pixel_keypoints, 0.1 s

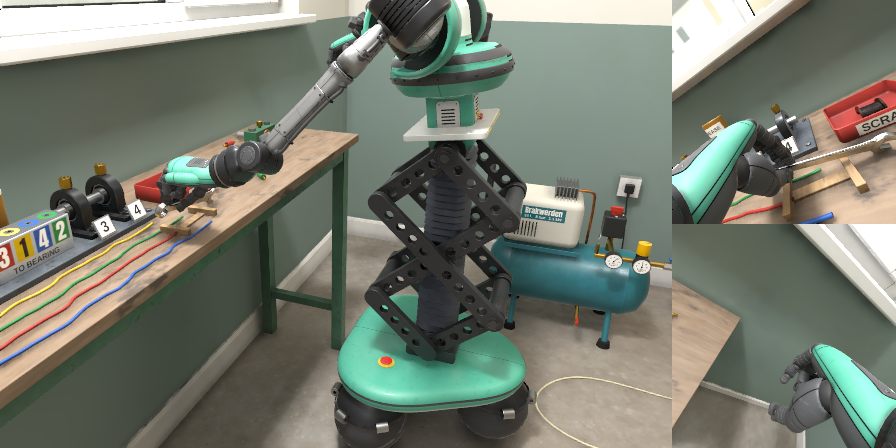R 11 -490 1771, -6 90 43, -85 -27 45, 17, tips 15 24 125, 15 69 125, 6 44 75, -10 40 66, -21 39 60. L -295 -40 1016, -45 67 59, 85 53 4, 0, tips 13 -40 124, 22 -53 125, 6 -56 126, -10 -43 56, -22 -42 51. Base. Camera 1227, 1 -92 -40

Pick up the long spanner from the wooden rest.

R505217500506276501498273499t500500499i500500500m500500500r500500500l500500500 L364402502349477502340469502t507476490i498513494m499512494r500500500l500500500 B500500500
